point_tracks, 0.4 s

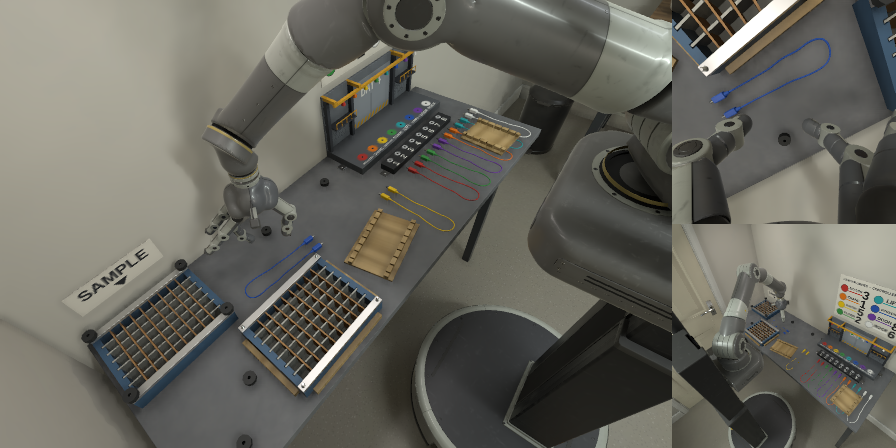R -172 22 852, 5 64 77, -98 19 -9, 62, tips 0 -52 176, 30 125 157, 0 33 178, -30 125 157. Base. Camera 1556, -7 -64 -77
0: (251.3, 197.0, 0.760)
1: (280.0, 228.8, 0.856)
2: (245.6, 235.4, 0.848)
3: (0.000, -0.052, 0.176)
4: (0.030, 0.125, 0.157)
5: (0.000, 0.033, 0.178)
6: (-0.030, 0.125, 0.157)
base: (0.000, 0.000, 0.000)

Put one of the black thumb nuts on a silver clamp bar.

0: (247.6, 181.3, 0.794)
1: (269.9, 212.1, 0.895)
2: (247.6, 222.5, 0.875)
3: (0.000, -0.034, 0.176)
4: (0.030, 0.124, 0.157)
5: (0.000, 0.028, 0.178)
